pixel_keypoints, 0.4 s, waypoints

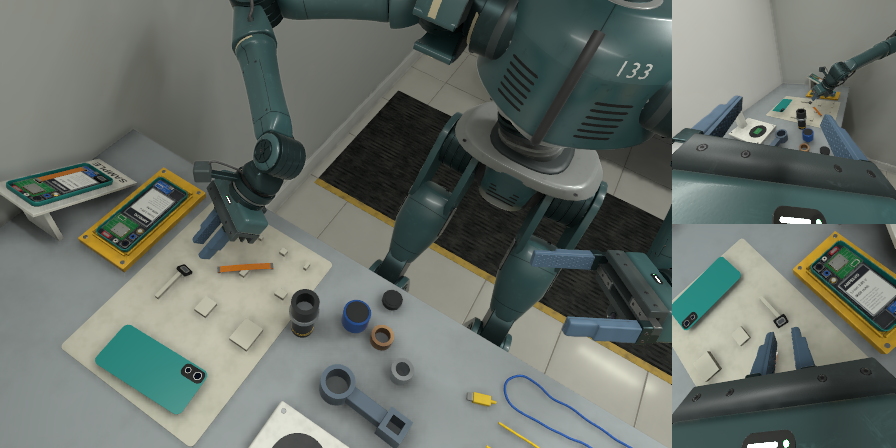R -217 34 837, -64 64 42, -44 -76 48, 22. L 259 77 593, -100 -6 0, 3 -55 84, 110. Base. Camera 773, 11 -58 -81

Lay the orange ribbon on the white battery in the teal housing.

R461492501415561512413530516 L821605500 B500500500
